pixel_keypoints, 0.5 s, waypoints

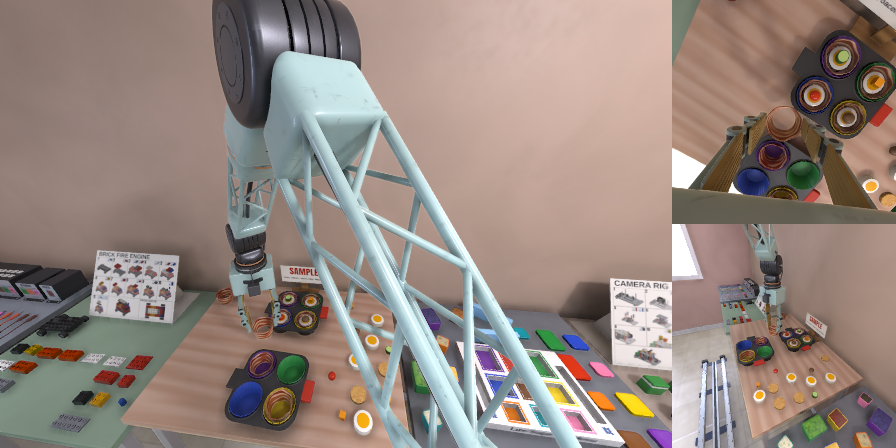R -252 331 771, -1 89 45, 95 -13 29, 70. Base. Camera 1597, 0 -90 -44

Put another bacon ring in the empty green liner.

R442638377433686383459675383
